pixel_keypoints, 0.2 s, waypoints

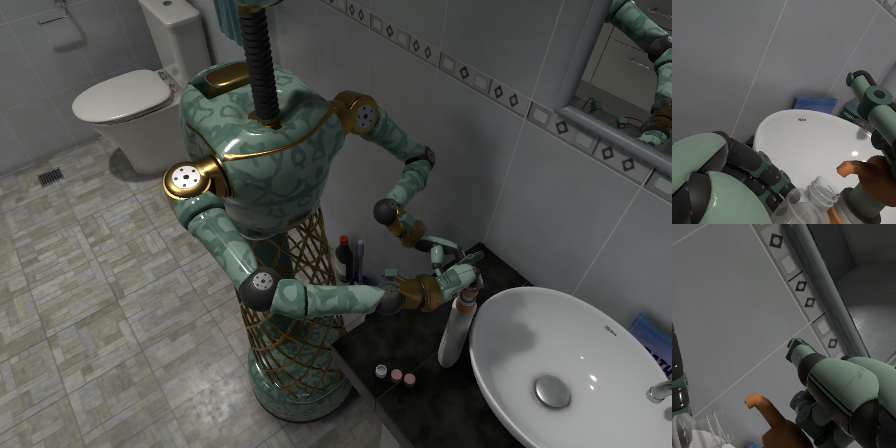R 271 120 882, 70 37 62, 67 -65 -36, 0, tips 46 84 65, 19 40 48, 5 38 45. L 242 117 938, 24 92 -31, -94 14 -30, 24, tips 12 -20 105, 17 -57 105, 4 -57 105. Camera 993, -3 -66 -75

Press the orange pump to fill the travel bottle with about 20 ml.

R607563498638597498646588498t500500500i500503499m500503499 L599504500612587502624584497t501485496i500508498m500505498
